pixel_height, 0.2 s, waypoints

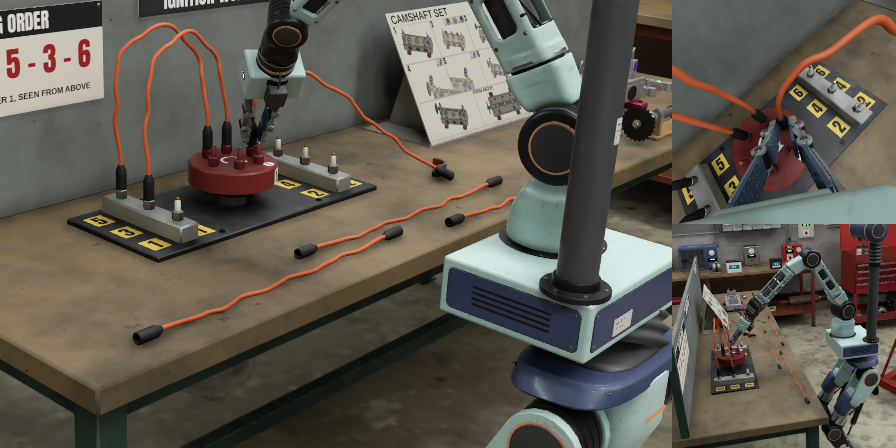R -115 524 1870, -20 80 57, 94 1 33, 17. Base. Camera 659, 2 35 94, 100 -5 0

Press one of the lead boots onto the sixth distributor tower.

R253138120498500499483 B500500500
